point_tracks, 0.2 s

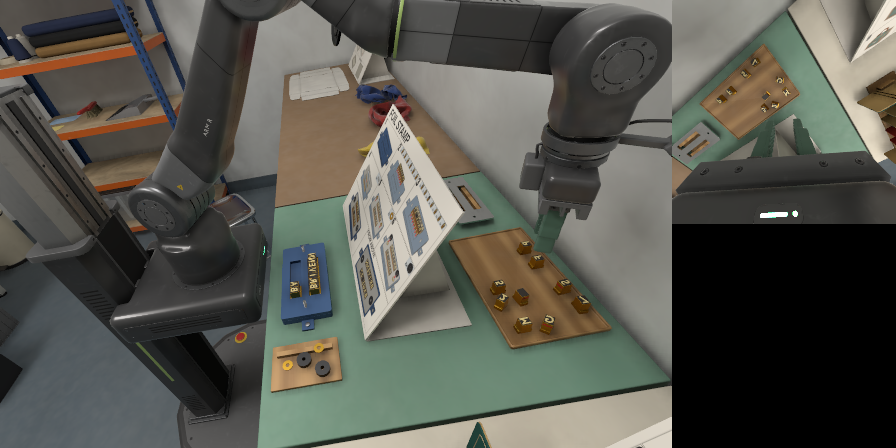R 283 15 447, 14 77 62, -43 61 -66, 26. Base. Camera 541, -14 -77 -62
0: (571.0, 154.5, 0.372)
1: (543.5, 223.5, 0.463)
2: (543.3, 245.1, 0.432)
base: (0.000, 0.000, 0.000)

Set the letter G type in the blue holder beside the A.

0: (575.8, 202.7, 0.407)
1: (552.6, 258.5, 0.495)
2: (547.4, 279.6, 0.468)
